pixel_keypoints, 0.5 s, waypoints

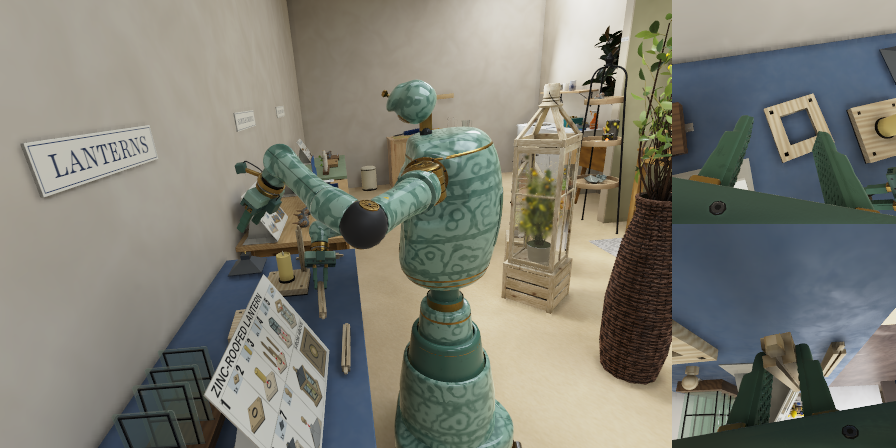R -54 215 1269, 4 91 -41, 100 -1 8, 21. L -233 -2 977, -50 69 52, 42 -33 84, 52. Base. Camera 689, -10 -94 -33

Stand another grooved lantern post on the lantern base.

R469516496458562501463565506 L431448500 B500500500
